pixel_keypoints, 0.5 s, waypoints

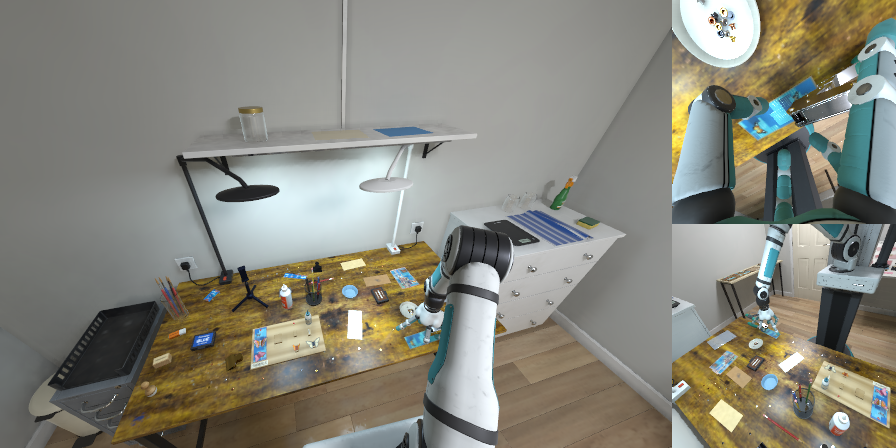R 373 440 926, 7 85 53, 25 50 -83, 67, tips 0 -42 143, 112 -36 130, 24 33 143, -24 33 143, -109 -36 133. Base. Camera 943, 0 -83 -56

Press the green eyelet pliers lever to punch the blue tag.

R601620482587634488605664481t500499502i502499498m501502502r499501502l498499498 B500500500
